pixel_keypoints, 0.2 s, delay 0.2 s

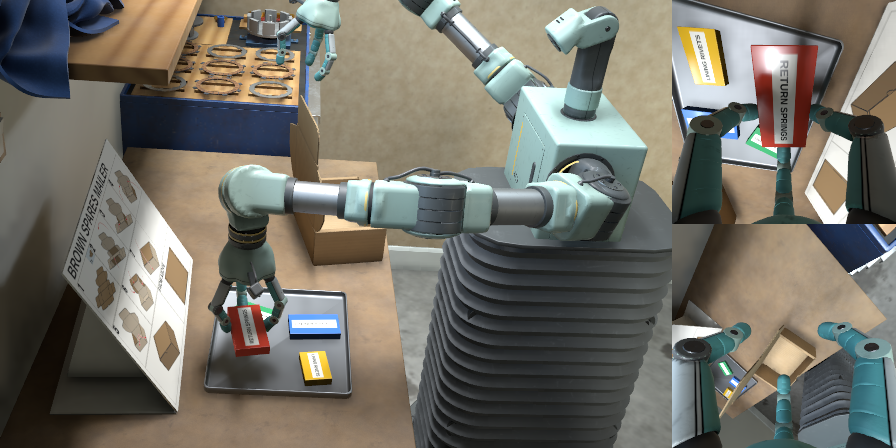R -69 -340 1758, -33 84 43, 91 16 38, 85, tips 0 -50 147, 44 25 147, -43 25 147. L -150 153 1377, -7 85 52, -72 31 -62, 57, tips 0 38 146, 33 -19 146, -29 -17 146. Base. Camera 1787, 8 -85 -52

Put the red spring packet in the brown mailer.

R486180500t500500500i500500500m500500500 L468491530450591532477572525t500491498i491508498m507505498 B500500500
